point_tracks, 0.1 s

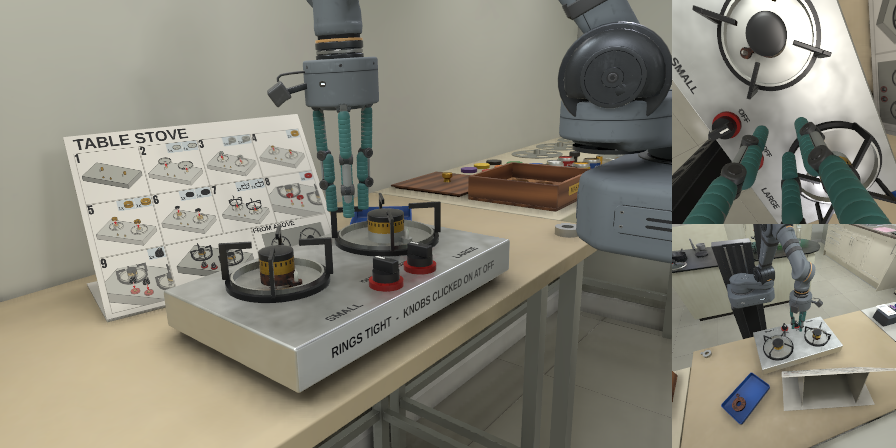R 17 -30 814, 6 96 27, -87 -8 48, 36. Camera 356, -5 -96 -27
0: (342.2, 116.9, 0.781)
1: (364.5, 203.2, 0.800)
2: (329.6, 200.6, 0.827)

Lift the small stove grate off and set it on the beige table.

0: (318.8, 121.0, 0.752)
1: (342.0, 210.7, 0.771)
2: (306.4, 207.6, 0.798)
